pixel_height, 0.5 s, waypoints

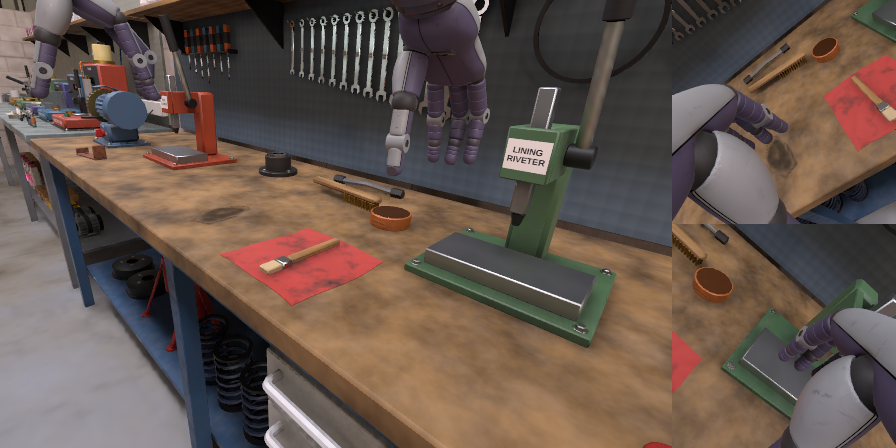R 100 65 391, -1 100 -2, 64 2 77, 100, tips 17 -7 137, 28 109 138, 5 110 138, -17 110 134. L -310 14 490, 0 100 0, -67 0 -74, 106, tips 17 12 136, 28 -115 137, 5 -116 138, -18 -116 134. Camera 274, 2 36 93, 100 -5 0

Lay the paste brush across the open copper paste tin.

R379172179490466502459t500523500i498479500m500477500r502478500
